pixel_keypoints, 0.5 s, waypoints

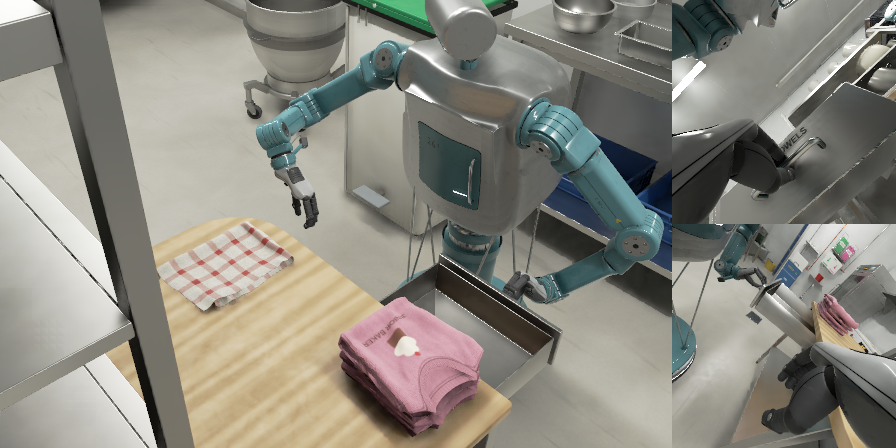R -81 -19 1755, 3 81 59, 53 48 -70, 45, tips 15 17 125, 21 77 126, 4 77 126. L 383 185 1605, -74 53 -42, 12 71 70, 0, tips 14 -43 123, 17 -51 124, 4 -48 123. Base. Camera 1848, 0 -78 -62

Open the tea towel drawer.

R465428500t500500500i500499500m500500500 L697569504666616504666608504t504478490i502515493m501504498 B500500500
